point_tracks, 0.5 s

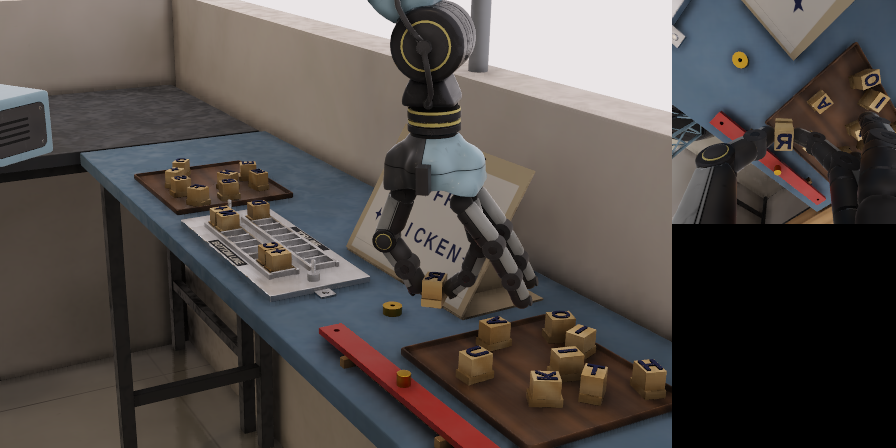R 117 64 1161, 4 95 32, 95 6 -30, 18, tips 0 -22 175, 30 104 172, 0 19 178, -30 105 172. Camera 535, 0 -95 -33
0: (433.7, 178.8, 1.123)
1: (418.4, 275.8, 1.166)
2: (450.4, 278.4, 1.155)
3: (0.000, -0.022, 0.175)
4: (0.030, 0.104, 0.172)
5: (0.000, 0.019, 0.178)
6: (-0.030, 0.105, 0.172)

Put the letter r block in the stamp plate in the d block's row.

0: (375.7, 144.8, 1.232)
1: (369.0, 234.5, 1.275)
2: (384.9, 237.2, 1.263)
3: (0.000, -0.010, 0.171)
4: (0.030, 0.099, 0.175)
5: (0.000, 0.001, 0.170)
6: (-0.030, 0.099, 0.175)
